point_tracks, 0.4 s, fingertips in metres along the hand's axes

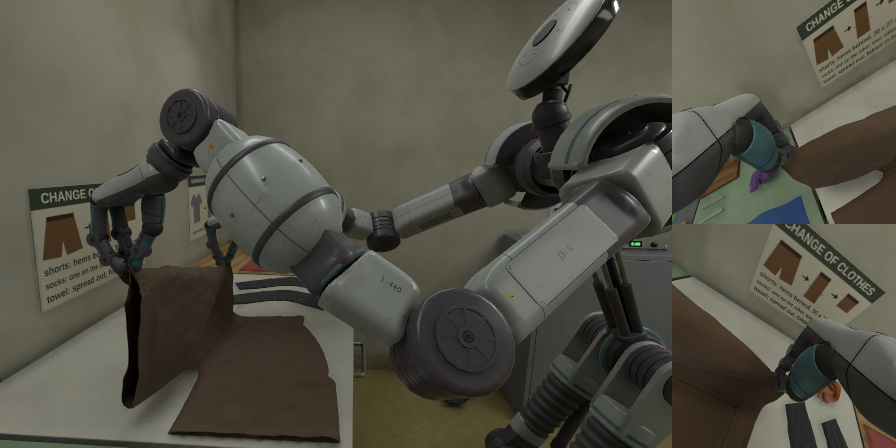R -316 96 1035, -11 98 16, -99 -11 4, 0, tips 22 42 153, 29 61 154, 5 58 153. L -334 57 602, -12 98 17, 99 13 -4, 0, tips 22 -48 153, 30 -59 154, 8 -64 155. Base. Camera 1291, 2 -99 -16
0: (223.2, 214.9, 1.015)
1: (224.2, 258.1, 1.034)
2: (217.1, 257.2, 1.035)
3 thumb: (0.022, 0.042, 0.153)
4 index: (0.029, 0.061, 0.154)
5 middle: (0.005, 0.058, 0.153)
10: (129.2, 184.2, 0.581)
11: (133.3, 259.4, 0.601)
12: (121.3, 257.8, 0.602)
13 thumb: (0.022, -0.048, 0.153)
14 index: (0.030, -0.059, 0.154)
15 middle: (0.008, -0.064, 0.155)
base: (0.000, 0.000, 0.000)

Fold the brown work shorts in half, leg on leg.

0: (223.6, 214.6, 1.015)
1: (224.5, 257.8, 1.034)
2: (217.4, 256.9, 1.035)
3 thumb: (0.026, 0.077, 0.138)
4 index: (0.028, 0.037, 0.142)
5 middle: (0.007, 0.049, 0.148)
10: (130.2, 183.4, 0.581)
11: (134.2, 258.7, 0.601)
12: (121.9, 257.0, 0.601)
13 thumb: (0.026, -0.082, 0.137)
14 index: (0.028, -0.038, 0.143)
15 middle: (0.007, -0.051, 0.148)
